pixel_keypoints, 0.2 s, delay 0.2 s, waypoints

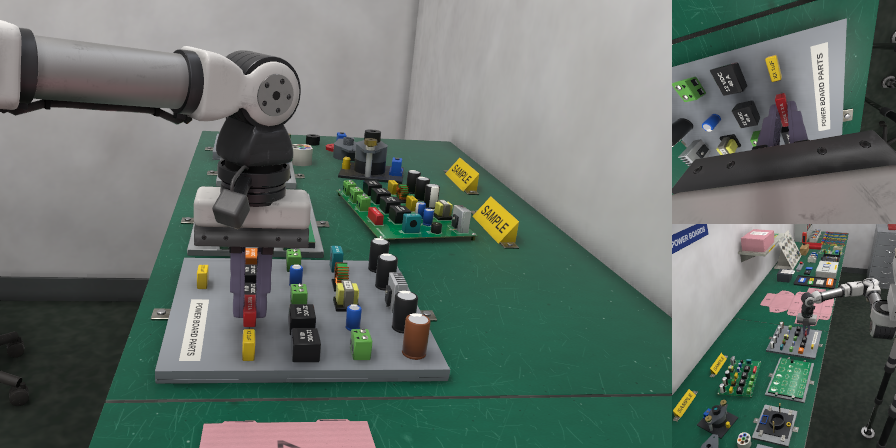R -90 84 675, -7 94 34, -99 -3 -14, 12. Base. Camera 342, 7 -94 -34

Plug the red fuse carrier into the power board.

R410397538417556536398556539 B500501500
